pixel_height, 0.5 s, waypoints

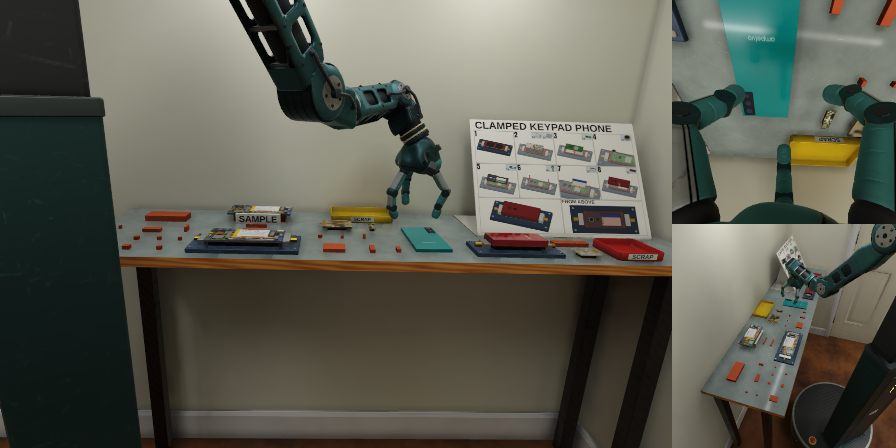R 180 226 940, -2 99 14, -92 -7 39, 91, tips 0 -54 152, 47 27 152, -47 27 152. Base. Camera 296, 1 28 96, 100 -3 0

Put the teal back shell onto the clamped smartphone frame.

R424209064502508500501t500500500i501501500m500501500 B500500500
